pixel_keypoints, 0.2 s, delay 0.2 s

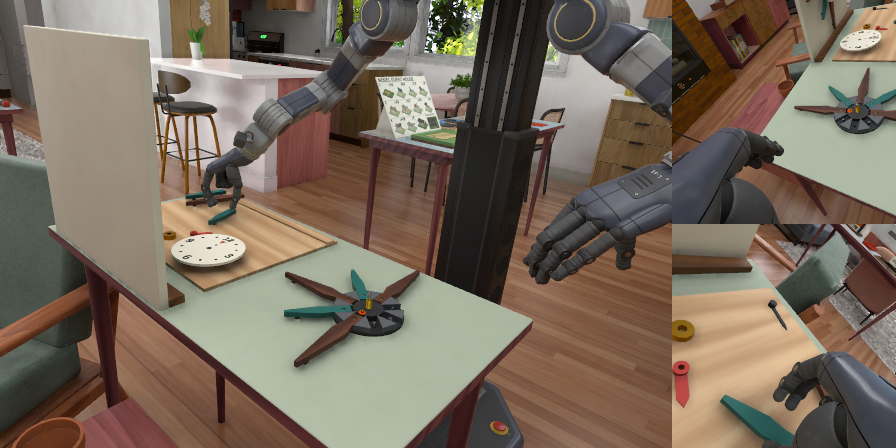R -269 -52 1135, -8 95 31, -96 -16 24, 37, tips 14 21 124, 24 73 125, 6 73 125, -10 40 66, -21 39 59. L 292 45 573, -10 80 59, 99 1 14, 96, tips 15 12 123, 21 -106 124, 4 -106 125, -13 -107 122, -28 -104 102. Base. Camera 1217, 6 -93 -37

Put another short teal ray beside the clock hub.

R387396502397473502376468502t500500500r500500500l499500499 L787426499
